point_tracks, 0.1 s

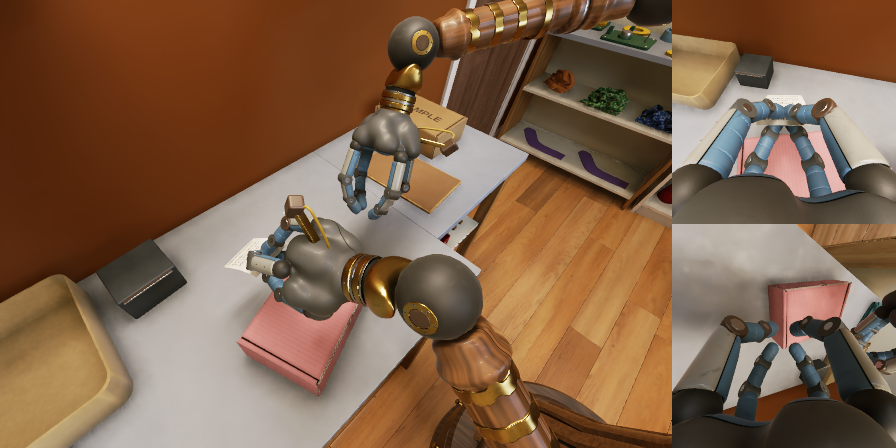R 64 -35 604, -22 91 35, -90 -6 -43, 30, tips 0 -25 179, 25 0 179, 0 25 178, -25 0 179. L -109 52 493, -74 -7 67, 10 -100 1, 1, tips 0 11 175, 11 0 175, 0 -10 179, -10 0 178. Base. Camera 623, -1 -64 -77
0: (384.4, 144.0, 0.563)
1: (378.2, 206.2, 0.615)
2: (356.2, 204.1, 0.594)
3: (0.000, -0.025, 0.179)
4: (0.025, 0.000, 0.179)
5: (0.000, 0.025, 0.178)
6: (-0.025, 0.000, 0.179)
10: (320.1, 268.1, 0.413)
11: (267.6, 249.3, 0.493)
12: (266.4, 262.3, 0.493)
13: (0.000, 0.011, 0.175)
14: (0.011, 0.000, 0.175)
15: (0.000, -0.010, 0.179)
16: (-0.010, 0.000, 0.178)
base: (0.000, 0.000, 0.000)

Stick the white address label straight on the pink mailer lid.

0: (366.9, 150.0, 0.553)
1: (361.5, 212.6, 0.606)
2: (338.7, 210.5, 0.584)
4: (0.024, 0.000, 0.179)
5: (0.000, 0.025, 0.179)
6: (-0.025, 0.001, 0.179)
10: (347.9, 275.1, 0.416)
11: (289.3, 257.7, 0.494)
12: (288.5, 270.2, 0.494)
13: (0.000, 0.002, 0.171)
14: (-0.002, -0.002, 0.167)
15: (0.000, 0.012, 0.164)
16: (0.009, 0.000, 0.165)
